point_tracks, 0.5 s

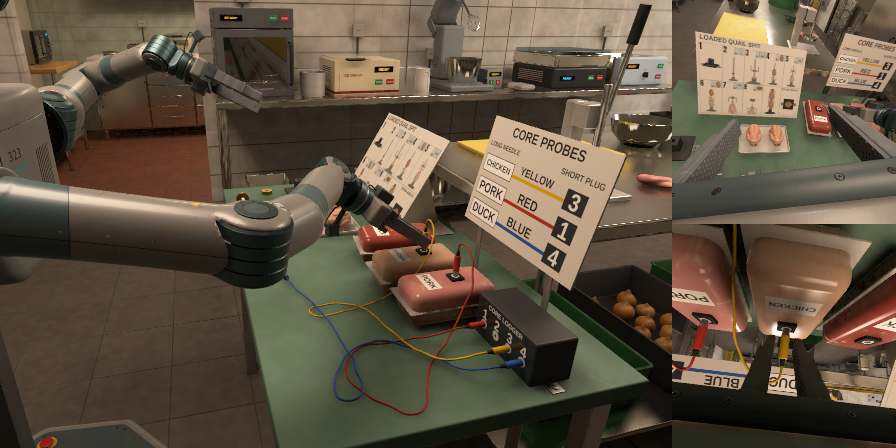R 185 32 1071, 77 46 44, -27 -38 88, 26. L -207 -315 1265, 89 42 19, 19 3 -98, 128. Camera 1309, 1 -92 -39
0: (379.5, 211.5, 1.019)
1: (424.1, 241.7, 1.051)
2: (415.2, 233.3, 1.092)
10: (211.3, 79.1, 1.243)
11: (255.7, 94.6, 1.192)
12: (254.0, 106.7, 1.338)

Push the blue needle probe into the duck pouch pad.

0: (365.3, 209.8, 1.010)
1: (410.6, 241.6, 1.041)
2: (401.7, 232.1, 1.084)
10: (211.6, 79.3, 1.243)
11: (255.9, 94.8, 1.193)
12: (254.2, 106.9, 1.338)
